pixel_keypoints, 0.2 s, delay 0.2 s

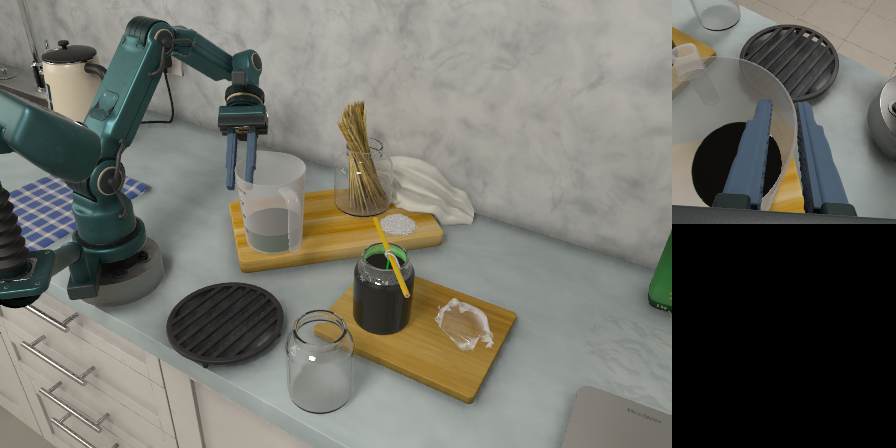R -162 -71 1007, 0 94 -34, -100 2 5, 19. Camera 657, 1 -83 -55

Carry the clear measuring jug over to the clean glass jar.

R424314416459418460413426439
